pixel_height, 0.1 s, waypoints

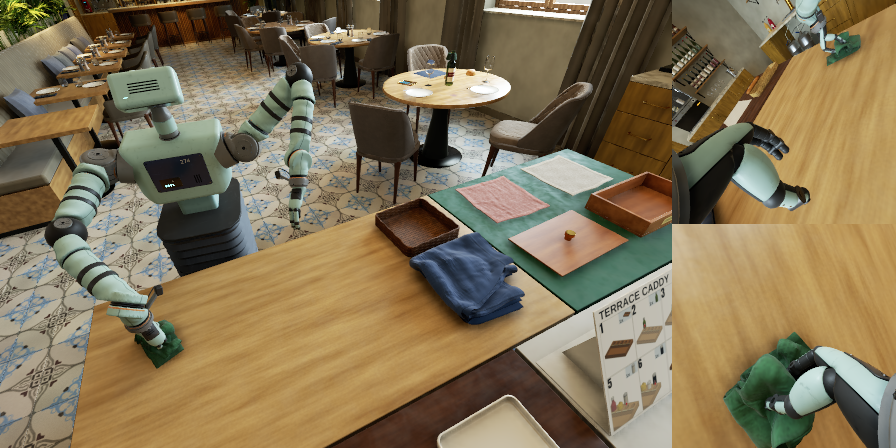R -577 818 556, -49 73 48, 52 69 -51, 11, tips 13 26 105, 18 50 107, 3 49 106. L -173 672 878, 0 100 0, 5 0 100, 48, tips 12 -9 105, 18 -70 105, 4 -70 105. Base. Camera 853, -4 62 78, 100 6 0

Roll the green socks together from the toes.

R156335035490500490501t499503498i500502498m500504499 L296220181500500500501t500500500i500499500m500500500 B500500500
